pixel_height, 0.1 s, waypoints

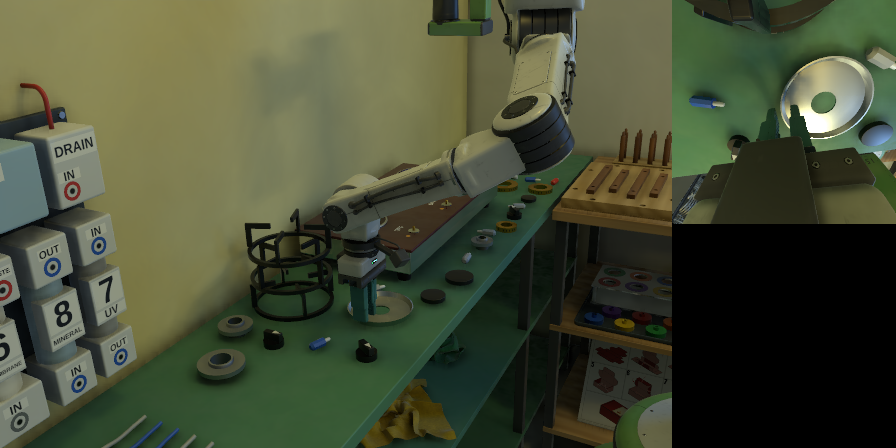R 18 628 1145, 0 100 0, 52 0 85, 19. Base. Camera 658, -2 37 93, 100 6 0

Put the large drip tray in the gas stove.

R364315019500501500481 B500500500
